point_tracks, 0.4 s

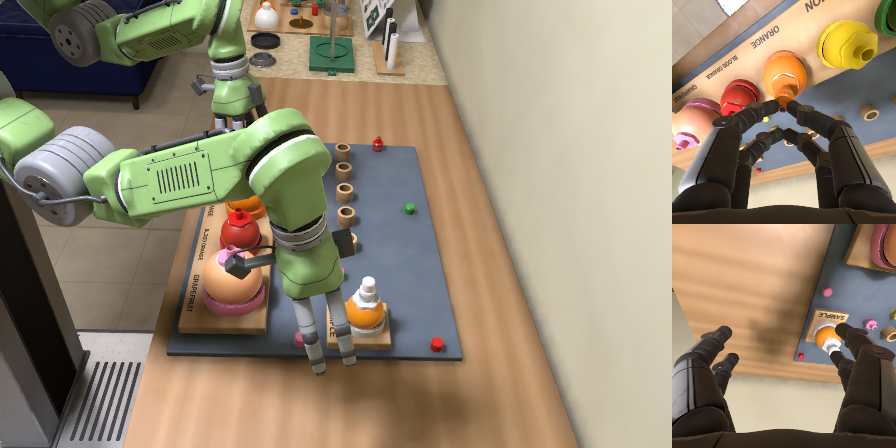R -16 118 721, 15 72 68, -20 -65 74, 116, tips 18 -66 147, 18 66 147, -18 66 147, -18 -66 147. L -152 -123 1021, 12 81 57, 48 -55 68, 6, tips 18 9 147, 18 -13 147, -18 -6 146, -18 6 145. Base. Camera 1604, 6 -76 -65
0: (305.4, 251.0, 0.639)
1: (333.1, 361.7, 0.671)
2: (313.5, 278.0, 0.771)
3: (0.018, -0.066, 0.147)
4: (0.018, 0.066, 0.147)
5: (-0.018, 0.066, 0.147)
6: (-0.018, -0.066, 0.147)
10: (235.2, 90.3, 0.953)
11: (254.1, 150.5, 1.030)
12: (245.5, 157.5, 1.012)
13: (0.018, 0.009, 0.147)
14: (0.018, -0.013, 0.147)
15: (-0.018, -0.006, 0.146)
16: (-0.018, 0.006, 0.145)
base: (0.000, 0.000, 0.000)

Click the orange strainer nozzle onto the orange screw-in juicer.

0: (305.5, 251.0, 0.640)
1: (333.1, 361.5, 0.671)
2: (313.6, 278.0, 0.771)
5: (-0.018, 0.065, 0.147)
6: (-0.018, -0.065, 0.146)
10: (235.5, 94.1, 0.957)
11: (253.4, 154.6, 1.032)
12: (246.9, 159.9, 1.019)
13: (0.018, 0.001, 0.144)
14: (0.018, 0.000, 0.142)
15: (-0.018, 0.002, 0.142)
16: (-0.018, -0.002, 0.142)
